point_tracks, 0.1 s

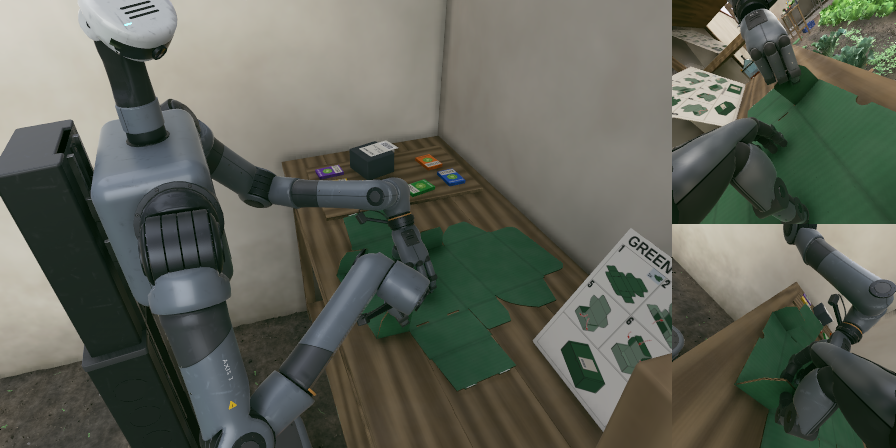R 136 198 992, 29 73 62, -21 -58 79, 0, tips 17 37 107, 24 51 108, 6 44 66, -13 41 60. L 177 141 1135, 9 82 57, -38 -50 78, 83, tips 16 2 124, 28 -96 125, 6 -98 125, -17 -97 121. Base. Camera 1613, -6 -82 -57
0: (386.2, 278.4, 0.917)
1: (399.8, 318.5, 0.984)
2: (396.9, 311.6, 0.999)
3: (0.017, 0.037, 0.107)
4: (0.024, 0.051, 0.108)
5: (0.006, 0.044, 0.066)
6: (-0.013, 0.041, 0.060)
10: (406.8, 241.2, 1.067)
11: (396.6, 268.0, 1.175)
12: (417.4, 292.8, 1.095)
13: (0.016, 0.002, 0.124)
14: (0.028, -0.096, 0.125)
15: (0.006, -0.098, 0.125)
16: (-0.017, -0.097, 0.121)
base: (0.000, 0.000, 0.000)

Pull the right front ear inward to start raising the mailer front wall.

0: (396.2, 275.1, 0.922)
1: (407.3, 316.2, 0.988)
2: (404.8, 309.1, 1.004)
3: (0.018, 0.046, 0.103)
4: (0.023, 0.043, 0.103)
5: (0.006, 0.045, 0.064)
6: (-0.013, 0.042, 0.057)
10: (406.4, 244.2, 1.075)
11: (395.9, 271.0, 1.181)
12: (416.0, 295.3, 1.103)
13: (0.017, -0.001, 0.124)
14: (0.028, -0.096, 0.124)
15: (0.006, -0.099, 0.125)
base: (0.000, 0.000, -0.001)
